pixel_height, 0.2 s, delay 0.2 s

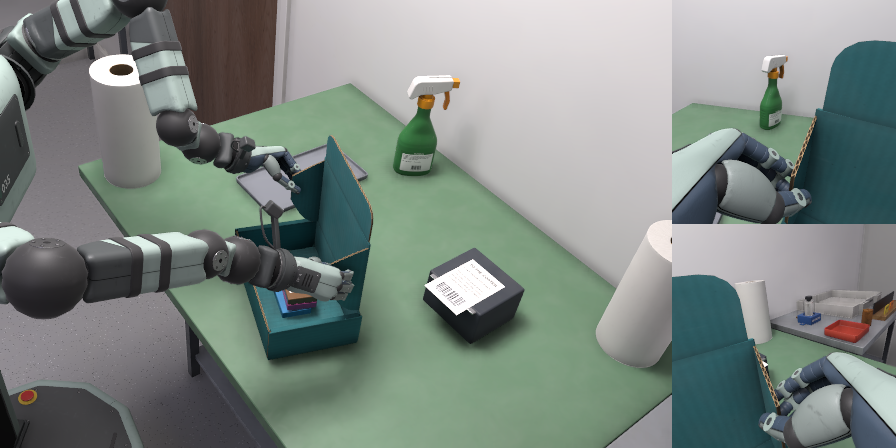R 88 836 825, 41 59 70, 87 -1 -50, 9, tips 13 29 104, 17 54 107, 3 48 106, -10 47 101. L 13 843 1052, 73 60 -35, -43 0 -90, 9, tips 14 -28 105, 19 -53 108, 3 -46 106, -10 -53 101. Base. Camera 1017, 7 66 75, 100 -10 0

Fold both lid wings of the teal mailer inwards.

R333262179501481501515t498489499i501503497m500512499r500511501 L299193174499519500514t497509499i500493496m500489499r500488500 B500500500
